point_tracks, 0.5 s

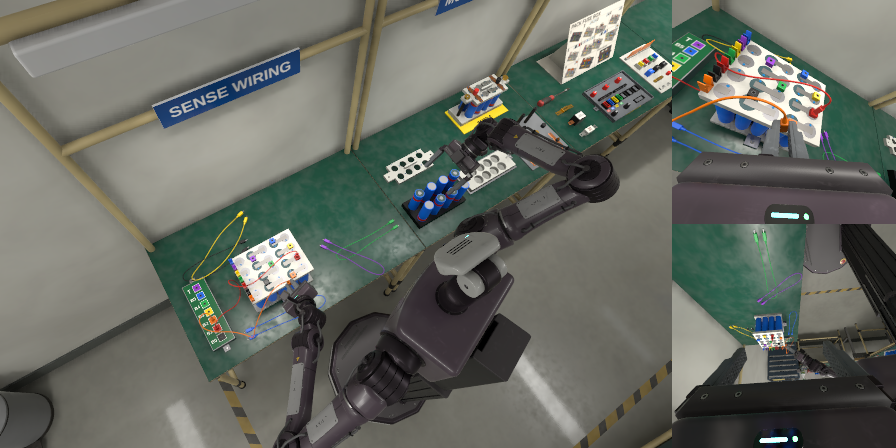R 341 -153 1327, -62 62 49, 53 78 -32, 110. L -155 208 1380, -40 -36 84, 68 -73 1, 11. Base. Camera 1560, 7 -42 -91
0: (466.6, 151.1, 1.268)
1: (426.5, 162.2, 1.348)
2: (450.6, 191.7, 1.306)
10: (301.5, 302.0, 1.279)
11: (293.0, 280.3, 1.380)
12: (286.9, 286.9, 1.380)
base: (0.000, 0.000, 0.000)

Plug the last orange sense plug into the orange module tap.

0: (466.6, 151.1, 1.269)
1: (426.5, 162.2, 1.348)
2: (450.6, 191.6, 1.306)
10: (311.2, 303.3, 1.286)
11: (298.7, 282.1, 1.382)
12: (293.7, 285.1, 1.377)
